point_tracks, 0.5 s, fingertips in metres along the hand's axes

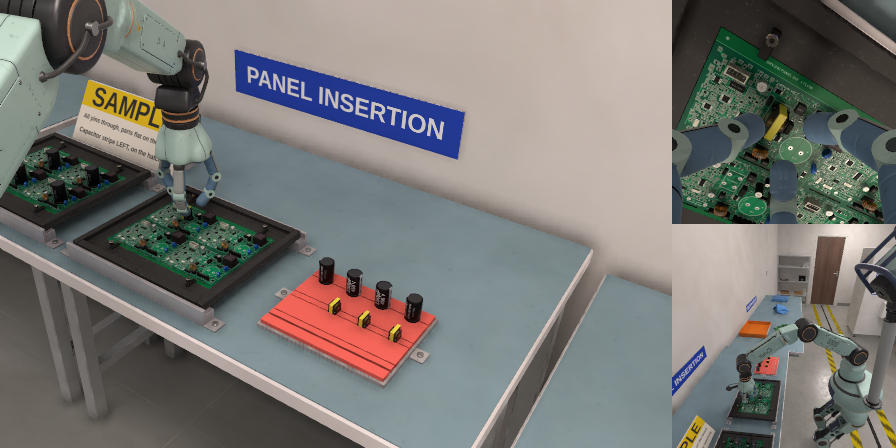R -258 -39 1198, -4 84 54, 85 32 -43, 28, tips 0 -22 147, 19 11 147, -19 11 147. Base. Camera 682, 4 -84 -54
0: (181.8, 137.9, 1.133)
1: (176.8, 196.2, 1.208)
2: (197.8, 204.6, 1.187)
3 thumb: (0.000, -0.022, 0.147)
4 index: (0.019, 0.011, 0.147)
5 middle: (-0.019, 0.011, 0.147)
base: (0.000, 0.000, 0.000)

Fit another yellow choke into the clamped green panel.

0: (224.5, 152.8, 1.070)
1: (215.8, 213.1, 1.145)
2: (239.9, 222.7, 1.124)
3 thumb: (0.000, -0.023, 0.147)
4 index: (0.021, 0.012, 0.147)
5 middle: (-0.021, 0.011, 0.147)
